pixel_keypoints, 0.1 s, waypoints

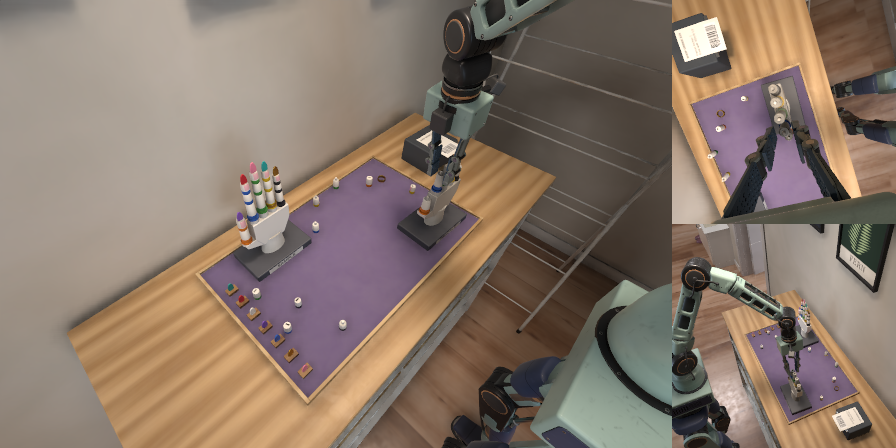R 223 -113 709, 8 59 80, 66 57 -49, 28. Base. Camera 658, 0 -66 -75

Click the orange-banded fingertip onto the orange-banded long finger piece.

R619316469598386472617402471 B500500500
